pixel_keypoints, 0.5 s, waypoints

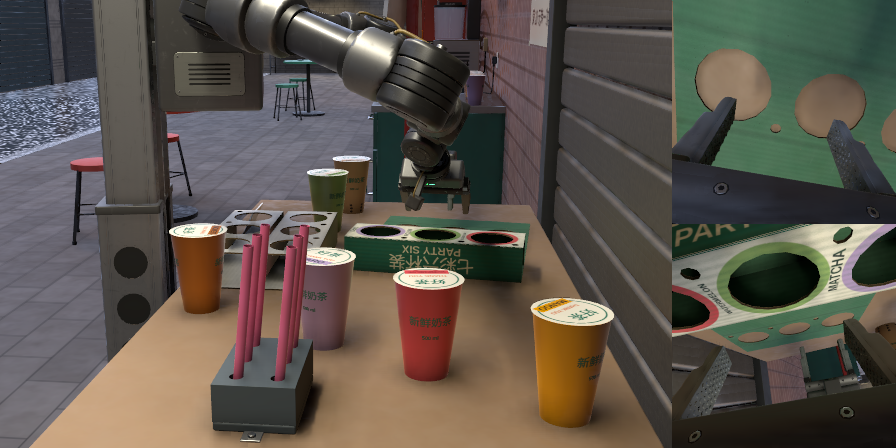R 193 -36 1567, 18 53 83, -97 -6 25, 98. L 216 -46 1872, 1 97 25, 97 5 -25, 80. Base. Camera 469, 0 -97 -24

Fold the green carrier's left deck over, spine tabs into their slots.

R593436504 L593404502606483505578480500 B500500500
